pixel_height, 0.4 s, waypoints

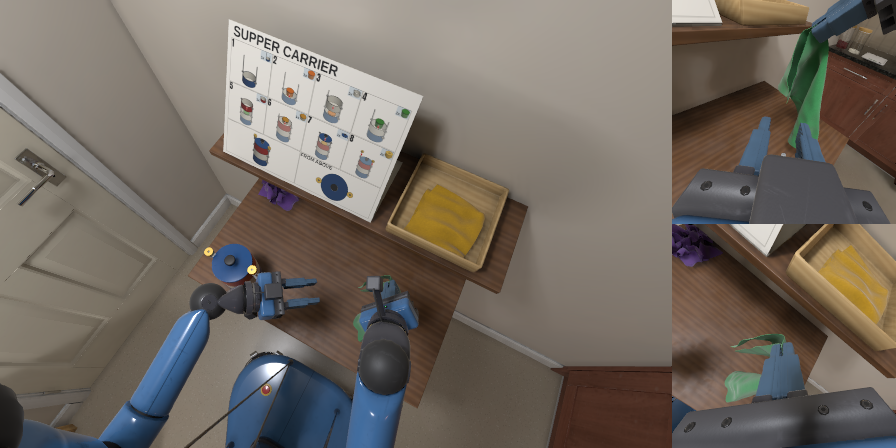R 128 681 147, 22 72 66, 86 -47 22, 2. L -43 762 158, 94 32 16, 17 -1 -99, 34. Base. Camera 1037, 2 92 40, 100 -2 0

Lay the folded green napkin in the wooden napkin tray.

R391288356500500500501 L327287257503509484504 B500500500
